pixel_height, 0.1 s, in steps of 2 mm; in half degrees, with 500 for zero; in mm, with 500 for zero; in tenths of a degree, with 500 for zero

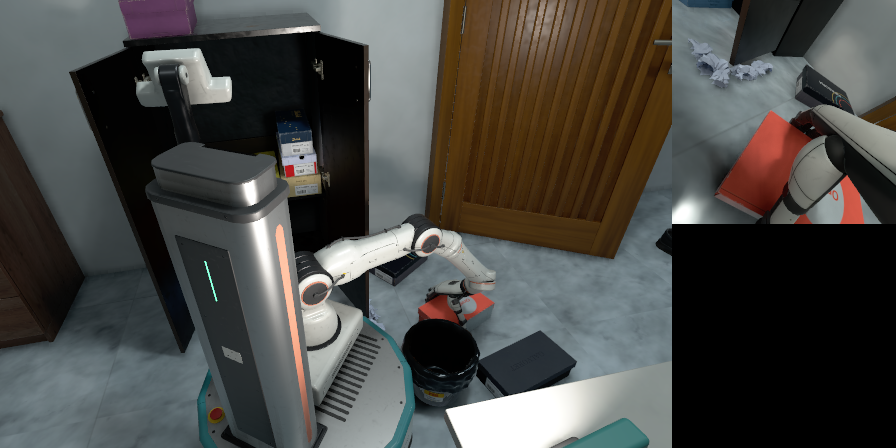R 385 1246 1162, 2 100 -5, -54 5 84, 136, tips 20 -27 169, 30 155 172, 6 154 176, -18 153 171, -40 150 144. Base. Camera 1315, -3 56 83, 100 5 0

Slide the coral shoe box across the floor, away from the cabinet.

R444314033500500501499t501500499i500502499m500502499r500502499l500502499 B500500500
